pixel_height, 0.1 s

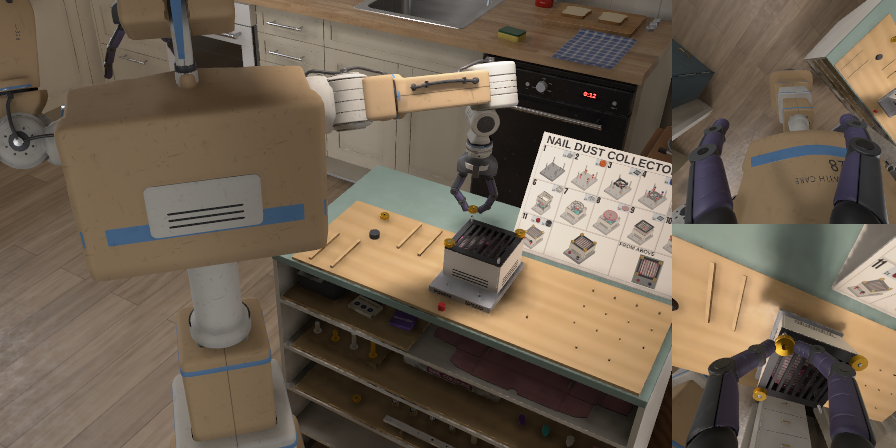R 310 998 1527, -1 100 -1, 97 0 -25, 18, tips 0 -17 145, 0 18 146. L -392 589 1430, 0 100 0, 98 0 22, 126, tips 0 75 146, 0 -74 147. Base. Camera 1148, -1 56 83, 100 2 0

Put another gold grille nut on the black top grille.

R472210138500500500486t500508497i500488496 B500500500
